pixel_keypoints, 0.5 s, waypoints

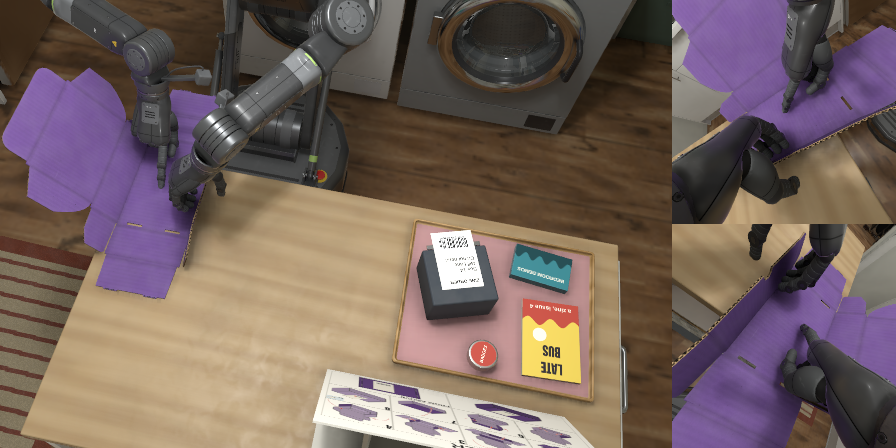R -342 -175 1402, 2 18 98, -19 97 -17, 0, tips 31 83 88, 28 151 85, 6 41 64, -9 38 58, -21 37 54. L -252 -63 1301, 20 47 86, 98 -3 -21, 42, tips 15 -18 124, 21 -76 125, 4 -76 125, -12 -75 122, -28 -77 109. Base. Camera 1988, 5 -48 -87

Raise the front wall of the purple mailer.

R322352507338367506336381507t500500499i507494508m500500500r500500500l500499501 L331406518369454517342456516t500500500i500501500m500500500r500500500l500500500
